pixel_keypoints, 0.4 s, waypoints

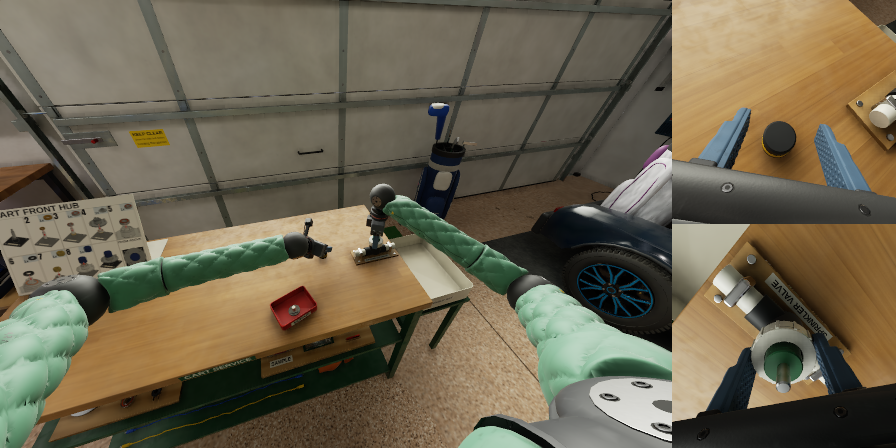R 162 68 910, 0 79 62, -25 60 -76, 55. L -58 90 911, 36 10 93, 88 30 -37, 64. Head -14 38. Camera 698, 0 -78 -62

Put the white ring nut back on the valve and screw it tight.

R542489500540514505537535496 L471531500494537500476526500 E500500
